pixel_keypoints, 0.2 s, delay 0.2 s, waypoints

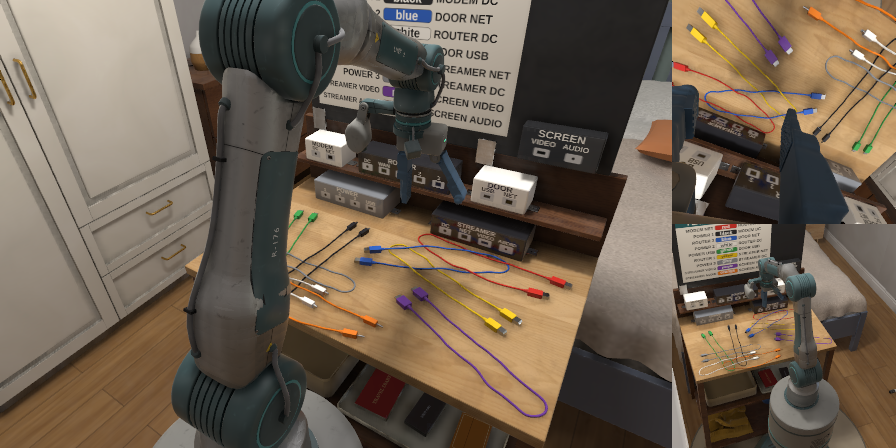R 146 -58 880, 5 83 56, -91 -20 37, 90. Base. Camera 645, -5 -83 -56

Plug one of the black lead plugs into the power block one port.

R575380508599469507546455507 B500500500
